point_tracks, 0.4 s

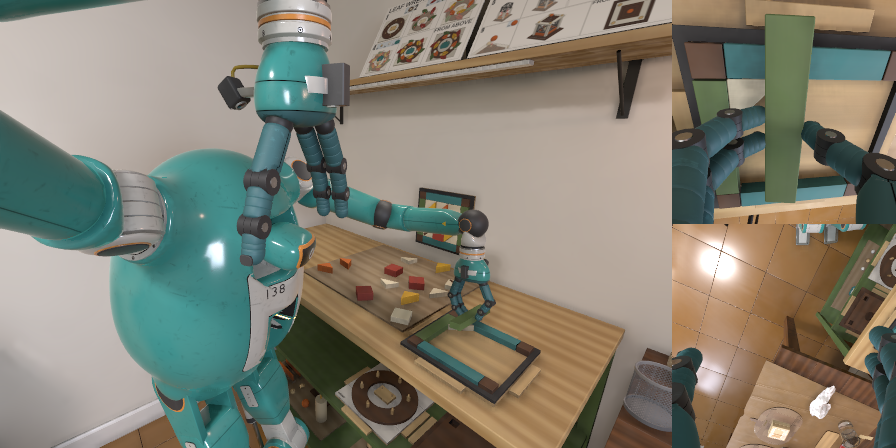R -33 -4 304, 0 96 28, 39 -26 88, 126, tips 0 -75 146, 12 74 147, -12 74 147. L 352 232 831, 4 99 14, 63 8 -77, 25, tips 0 21 145, 12 -21 147, -12 -21 146. Base. Camera 534, 0 -96 -28
0: (295.9, 83.1, 0.270)
1: (252.9, 243.5, 0.240)
2: (331.4, 203.3, 0.368)
3: (0.000, -0.075, 0.146)
4: (0.012, 0.074, 0.147)
5: (-0.012, 0.074, 0.147)
10: (470.7, 267.0, 0.814)
11: (478.1, 314.3, 0.813)
12: (461.7, 309.1, 0.848)
13: (0.000, 0.021, 0.145)
14: (0.012, -0.021, 0.147)
15: (-0.012, -0.021, 0.146)
base: (0.000, 0.000, 0.000)

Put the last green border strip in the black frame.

0: (295.8, 83.4, 0.270)
1: (252.8, 244.0, 0.240)
2: (331.3, 203.5, 0.368)
10: (495.6, 290.9, 0.719)
11: (501.2, 341.8, 0.730)
12: (488.1, 336.9, 0.753)
13: (0.000, 0.012, 0.142)
14: (0.012, -0.014, 0.144)
15: (-0.012, -0.013, 0.144)
